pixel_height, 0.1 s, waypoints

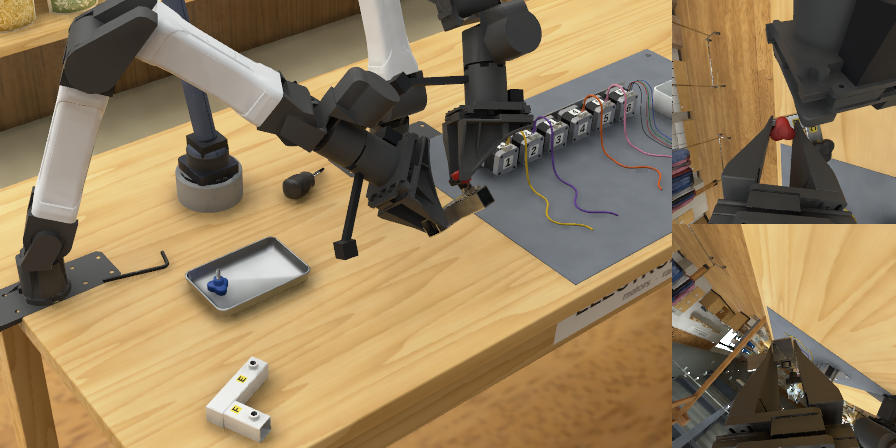R 143 890 1191, 81 58 9, -56 70 44, 25. L 175 831 1226, 5 75 -66, -27 65 71, 28. Camera 986, 1 60 80, 100 -2 0

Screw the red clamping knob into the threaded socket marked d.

R433224096500500500491 L459172155550572455497
